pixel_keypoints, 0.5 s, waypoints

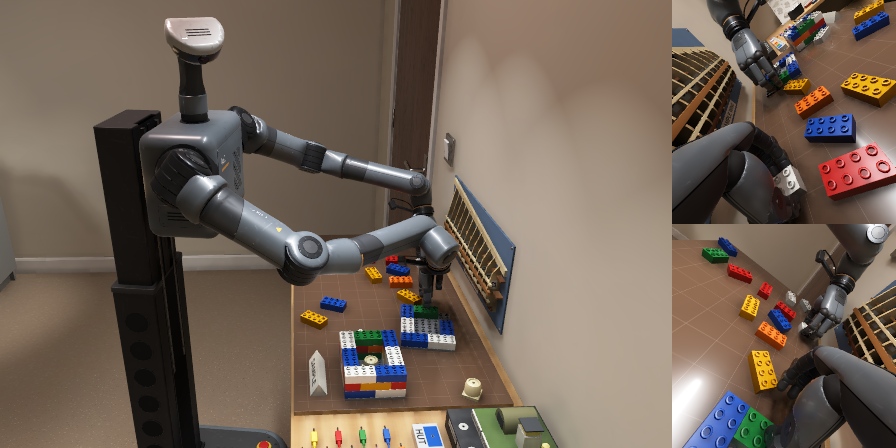R 238 195 1497, 0 93 37, 11 -37 92, 42, tips 16 18 124, 26 76 125, 6 77 125, -13 40 67. L 264 114 1738, 0 92 40, -20 -39 90, 28, tips 16 -24 123, 26 -69 124, 6 -69 124, -13 -41 58. Base. Camera 825, 2 -92 -40

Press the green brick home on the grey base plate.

R580537456576609461577593457t500500500i500500500m500500500r500500500 L581496463575549460581555469t501493499i500503499m500503499r500500500 B500500500
